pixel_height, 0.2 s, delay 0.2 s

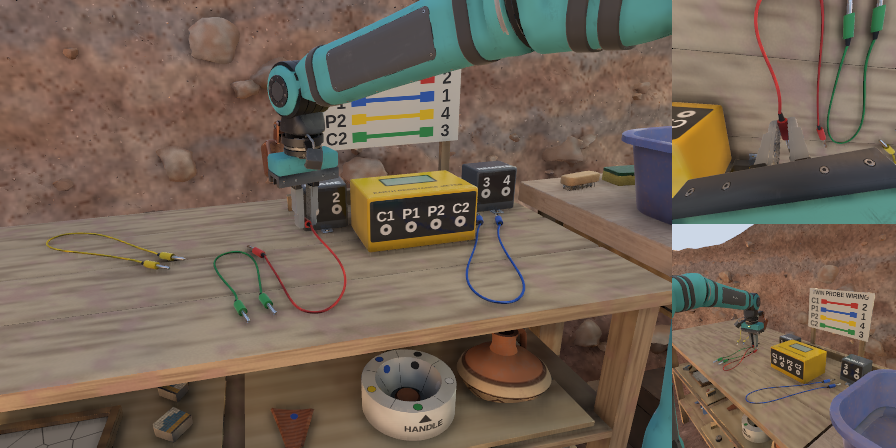R -67 266 747, -4 100 7, -88 0 -48, 12. Camera 355, -2 35 94, 100 5 0

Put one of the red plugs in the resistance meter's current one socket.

R362228086500523500488
